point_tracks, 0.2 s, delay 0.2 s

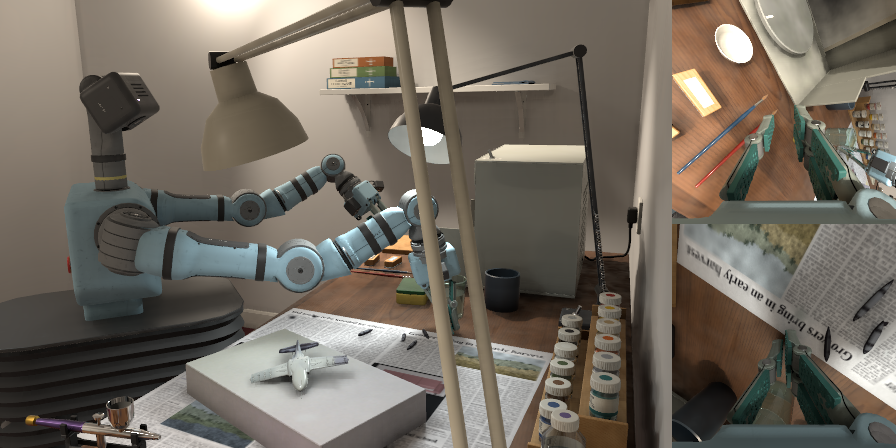R 217 186 1161, 29 93 21, -96 29 4, 2. L 142 26 1521, 65 73 -20, 32 -51 -80, 25. Camera 462, -3 -98 -22
0: (433.0, 262.9, 1.136)
1: (455.1, 319.3, 1.160)
2: (443.8, 322.7, 1.161)
10: (360.4, 198.6, 1.545)
11: (395.8, 229.1, 1.503)
12: (388.5, 238.1, 1.539)

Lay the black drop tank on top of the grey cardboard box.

0: (434.3, 254.8, 1.128)
1: (455.8, 312.7, 1.154)
2: (431.8, 317.2, 1.155)
10: (360.4, 198.7, 1.545)
11: (395.8, 229.1, 1.503)
12: (388.5, 238.1, 1.539)
